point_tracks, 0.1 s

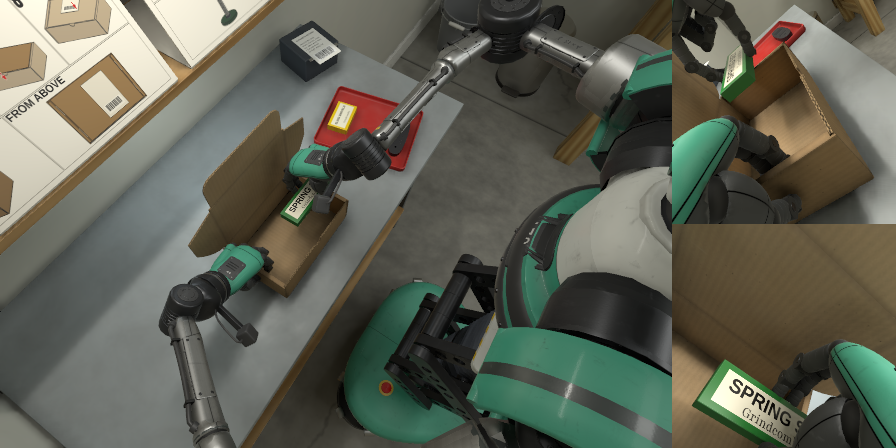R -58 -64 798, -5 43 90, -85 -49 19, 37, tips 15 20 124, 24 72 125, 6 72 126, -10 43 56, -22 41 51. L -157 103 794, 4 27 96, -51 83 -21, 5, tips 15 -40 124, 24 -60 125, 6 -60 124, -10 -43 56, -22 -42 50. Base. Camera 814, 5 -43 -90
0: (305.1, 157.2, 0.690)
1: (318.2, 198.2, 0.793)
2: (294.8, 184.8, 0.804)
3: (0.015, 0.020, 0.124)
4: (0.024, 0.072, 0.125)
5: (0.006, 0.072, 0.126)
6: (-0.010, 0.043, 0.056)
7: (-0.022, 0.041, 0.051)
10: (241.3, 263.7, 0.679)
11: (254.1, 279.1, 0.792)
12: (260.9, 268.6, 0.797)
13: (0.015, -0.040, 0.124)
14: (0.024, -0.060, 0.125)
15: (0.006, -0.060, 0.124)
16: (-0.010, -0.043, 0.056)
17: (-0.022, -0.042, 0.050)
base: (0.000, 0.000, 0.000)

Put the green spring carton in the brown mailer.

0: (293.9, 177.7, 0.693)
1: (305.0, 214.4, 0.797)
2: (287.6, 204.1, 0.805)
3: (0.016, 0.035, 0.121)
4: (0.023, 0.064, 0.124)
5: (0.006, 0.064, 0.123)
6: (-0.010, 0.044, 0.055)
10: (241.3, 263.7, 0.679)
11: (254.8, 278.1, 0.792)
12: (260.3, 269.6, 0.796)
13: (0.017, -0.055, 0.118)
14: (0.023, -0.051, 0.122)
15: (0.006, -0.053, 0.121)
